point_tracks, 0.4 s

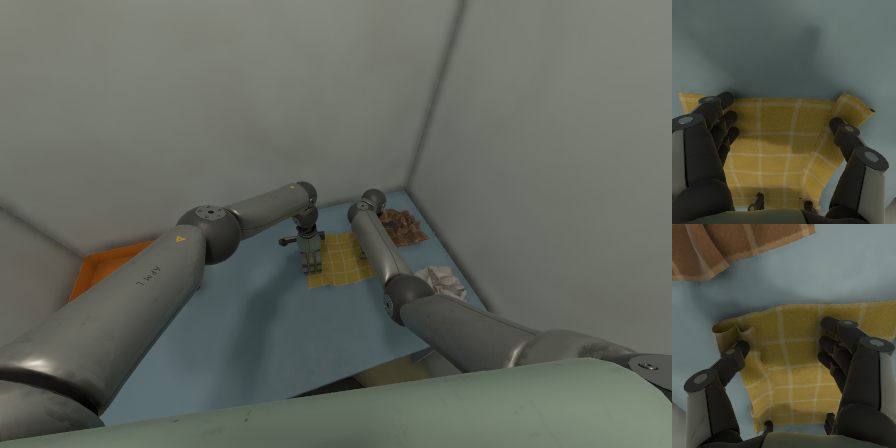R 108 75 921, -2 61 79, 17 78 -60, 81, tips 0 -50 145, 23 49 147, 0 49 147, -23 49 147. L -91 115 891, 0 61 79, -16 -78 61, 108, tips 0 64 145, 23 -63 146, 0 -62 146, -23 -63 146. Base. Head -7 52. Camera 1590, 0 -62 -79
0: (367.7, 223.4, 0.827)
1: (360.5, 232.1, 0.952)
2: (367.0, 254.5, 0.891)
3: (0.000, -0.050, 0.145)
4: (0.023, 0.049, 0.147)
5: (0.000, 0.049, 0.147)
6: (-0.023, 0.049, 0.147)
10: (307.3, 235.7, 0.797)
11: (308.4, 240.1, 0.930)
12: (312.0, 270.3, 0.853)
13: (0.000, 0.064, 0.145)
14: (0.023, -0.063, 0.146)
15: (0.000, -0.062, 0.146)
16: (-0.023, -0.063, 0.146)
base: (0.000, 0.000, 0.000)
head: (-0.120, 0.902)

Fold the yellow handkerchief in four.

0: (367.3, 222.7, 0.831)
1: (359.9, 230.5, 0.959)
2: (366.8, 254.5, 0.894)
3: (0.000, -0.054, 0.145)
4: (0.023, 0.054, 0.146)
5: (0.000, 0.052, 0.147)
6: (-0.023, 0.053, 0.147)
10: (307.3, 235.3, 0.798)
11: (308.3, 238.6, 0.935)
12: (312.1, 270.9, 0.852)
13: (0.000, 0.067, 0.145)
14: (0.023, -0.065, 0.147)
15: (0.000, -0.068, 0.146)
16: (-0.023, -0.064, 0.146)
head: (-0.117, 0.901)
